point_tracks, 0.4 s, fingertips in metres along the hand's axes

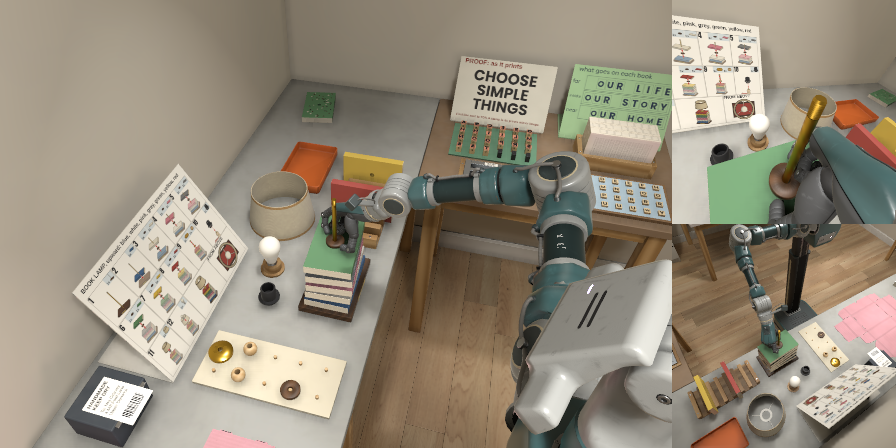R -6 43 1241, -33 83 45, -56 -56 61, 33, tips 15 14 109, 16 80 110, 6 43 74, -10 41 63, -21 39 58. Base. Camera 1054, -1 -72 -69
0: (350.4, 198.2, 1.187)
1: (339.0, 248.2, 1.225)
2: (326.3, 235.1, 1.257)
3 thumb: (0.015, 0.014, 0.109)
4 index: (0.016, 0.080, 0.110)
5 middle: (0.006, 0.043, 0.074)
6 ring: (-0.010, 0.041, 0.063)
7 little: (-0.021, 0.039, 0.058)
base: (0.000, 0.000, 0.000)

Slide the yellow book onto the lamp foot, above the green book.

0: (356.3, 188.6, 1.180)
1: (344.8, 239.4, 1.218)
2: (332.1, 226.4, 1.251)
5 middle: (0.006, 0.044, 0.073)
6 ring: (-0.010, 0.040, 0.065)
7 little: (-0.021, 0.039, 0.060)
